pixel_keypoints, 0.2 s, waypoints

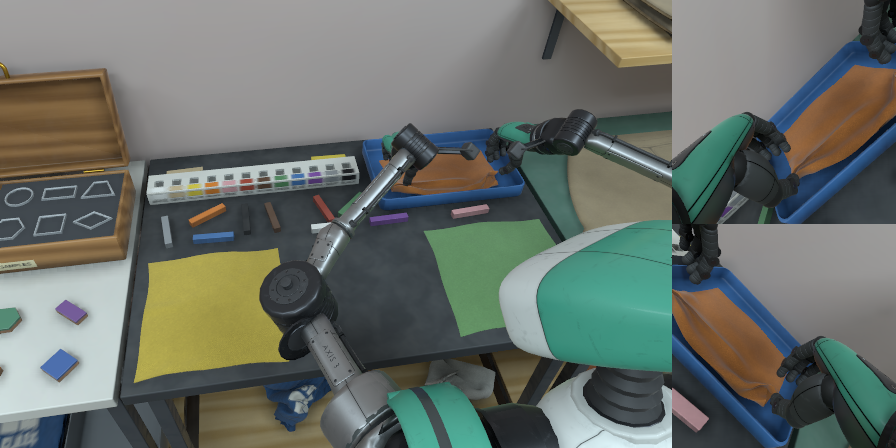R 349 -128 1142, -7 56 83, -40 -77 49, 23, tips 16 32 123, 21 69 125, 4 71 125, -12 72 121, -28 74 109. L 146 -107 1117, -2 56 83, -4 83 -56, 32, tips 15 -26 123, 21 -71 125, 4 -75 124, -13 -76 122, -27 -78 109. Base. Camera 1593, 1 -70 -72

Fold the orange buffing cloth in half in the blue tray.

R676349514667425506651400512t500491502i500502500m500501501r500500500l500500500 L575363513568443504567410512t500508501i500495501m500499501r500499500l500500500
